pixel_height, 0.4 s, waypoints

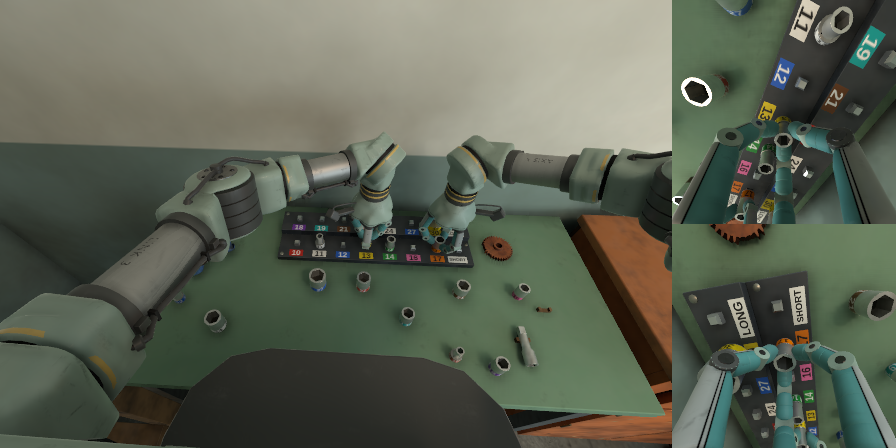R 249 592 431, 0 100 -1, -68 0 -74, 18, tips 0 -16 145, 15 10 145, -14 9 145. L 74 590 440, -2 100 -1, -77 -1 64, 13, tips 0 14 145, 13 -7 145, -13 -7 145. Base. Camera 645, 0 77 63, 100 0 0

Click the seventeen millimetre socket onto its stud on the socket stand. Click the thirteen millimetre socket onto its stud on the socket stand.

R437245033501501500502t500527482i466478471m533481472 L366242033500500499496t500478486i471516478m528515480 B500500500
